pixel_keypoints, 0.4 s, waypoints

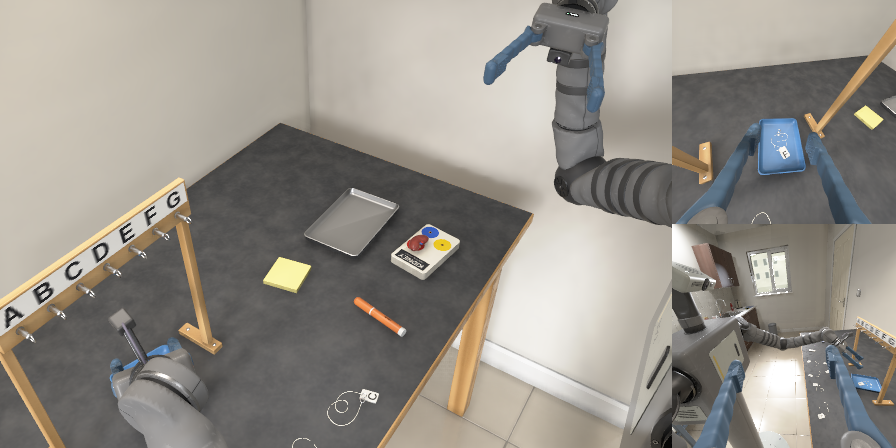R 274 -185 810, -46 70 -55, -89 -33 32, 124. L -288 207 929, -37 2 93, 88 -31 35, 71. Camera 914, 0 -76 -65

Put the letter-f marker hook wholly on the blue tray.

done
